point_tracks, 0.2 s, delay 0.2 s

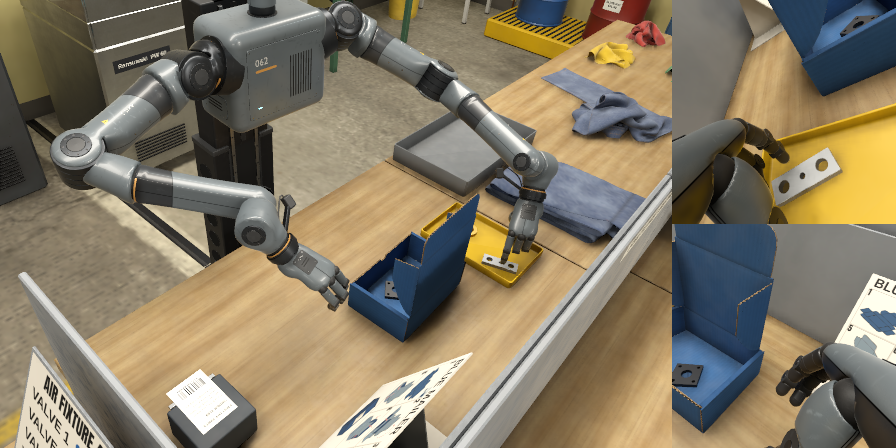R -23 127 1118, 12 52 85, 86 38 -36, 53, tips 17 12 123, 27 81 125, 6 81 125, -16 81 121. L 450 61 1401, -2 71 71, 29 -67 68, 52, tips 17 0 123, 28 -93 125, 6 -43 74, -13 -40 66. Base. Camera 1804, 5 -76 -65
0: (314.7, 257.6, 1.016)
1: (309.0, 277.3, 1.131)
2: (338.9, 292.0, 1.105)
3: (0.017, 0.012, 0.123)
4: (0.027, 0.081, 0.125)
5: (0.006, 0.081, 0.125)
6: (-0.016, 0.081, 0.121)
10: (521.3, 213.1, 1.316)
11: (510.0, 236.8, 1.426)
12: (507.9, 256.4, 1.377)
13: (0.017, 0.000, 0.123)
14: (0.028, -0.093, 0.125)
15: (0.006, -0.043, 0.074)
16: (-0.013, -0.040, 0.066)
base: (0.000, 0.000, 0.000)

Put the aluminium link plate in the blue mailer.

0: (314.6, 257.5, 1.016)
1: (308.9, 277.3, 1.131)
2: (338.7, 291.9, 1.105)
5: (0.006, 0.082, 0.125)
6: (-0.016, 0.081, 0.120)
10: (515.9, 219.1, 1.328)
11: (506.2, 240.2, 1.440)
12: (503.2, 260.8, 1.393)
13: (0.017, 0.001, 0.123)
14: (0.028, -0.094, 0.125)
15: (0.006, -0.044, 0.074)
16: (-0.013, -0.040, 0.067)
